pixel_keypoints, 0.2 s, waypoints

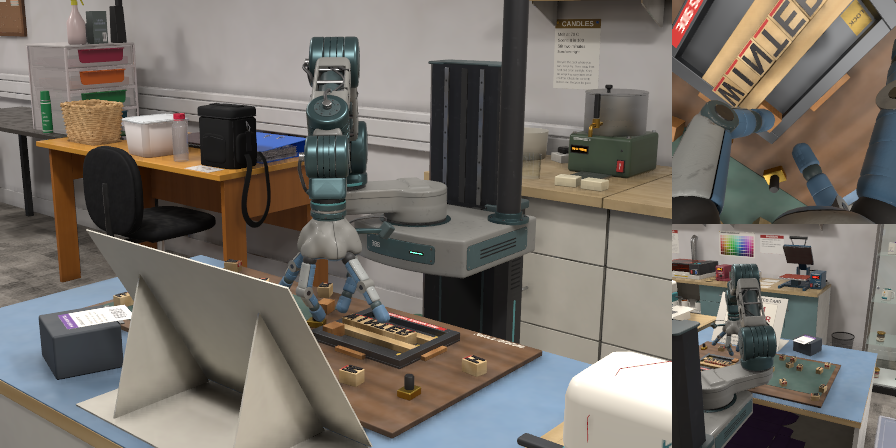R -9 142 1543, 2 97 24, -71 19 -67, 33, tips 0 -26 158, 121 0 141, 0 26 157, -120 0 141. Base. Camera 585, -1 -97 -24

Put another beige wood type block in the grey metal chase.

R490530464503630463481639466t500500500i503500498m500500500r498500499 B500500500
